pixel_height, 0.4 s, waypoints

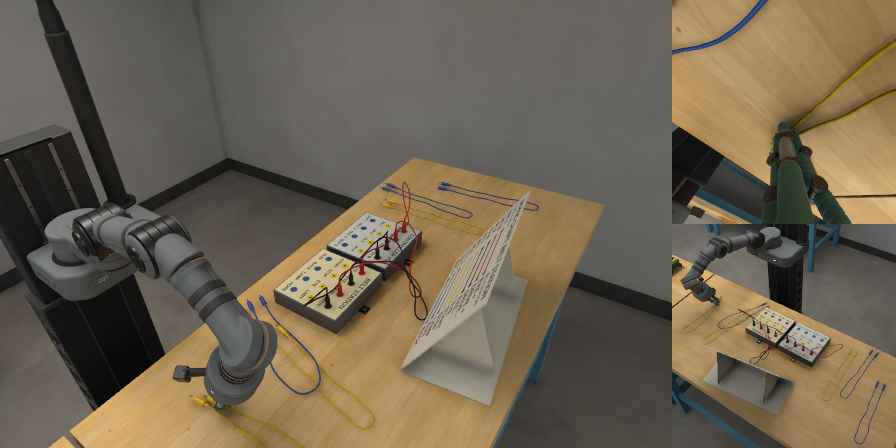R -281 813 574, -38 88 28, 69 47 -54, 8. Base. Camera 832, -3 56 83, 100 5 0

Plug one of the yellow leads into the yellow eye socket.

R221397023501501500492 B500500500
